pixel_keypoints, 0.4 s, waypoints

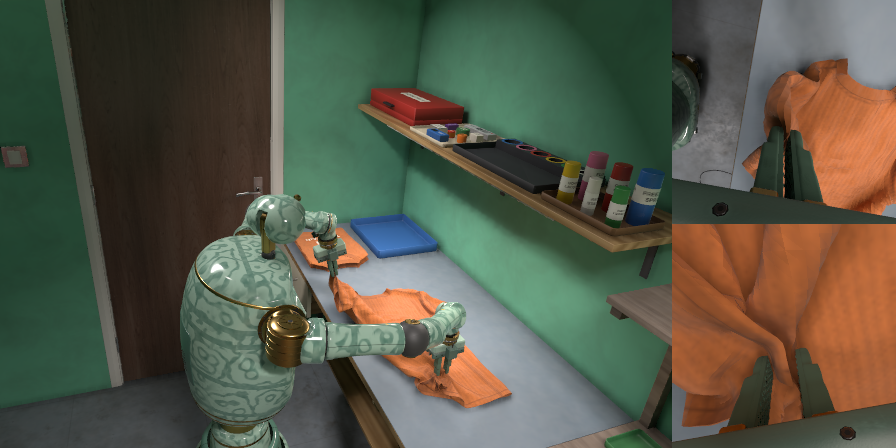R 335 464 1619, -5 91 41, 93 -11 35, 22. L -8 178 1873, 15 87 48, 92 -29 24, 4. Base. Camera 1107, 5 -91 -42

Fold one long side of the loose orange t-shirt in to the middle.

R609668500594718497612711503 L492529500501568501493573499 B500500500
